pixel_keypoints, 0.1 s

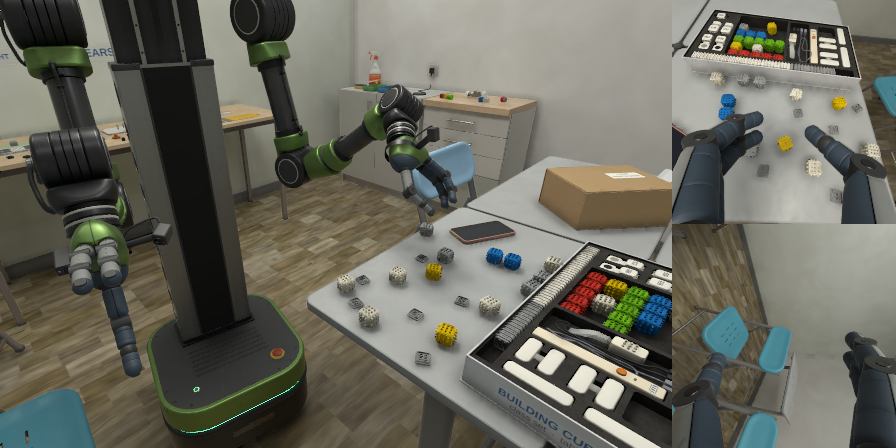R -226 104 393, 52 59 -62, 12 -76 -63, 126, tips 0 -75 146, 12 74 147, -12 74 147. L 202 -41 758, 50 85 -15, -73 32 -61, 46, tips 0 32 146, 12 -31 147, -12 -31 147. Base. Camera 1226, -2 -89 -45

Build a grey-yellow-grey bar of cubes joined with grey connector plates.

R265538501297705501263577501t500500500i500500500m500500500 L577425575594504571615490565t500500500i500500500m500500500 B500500500
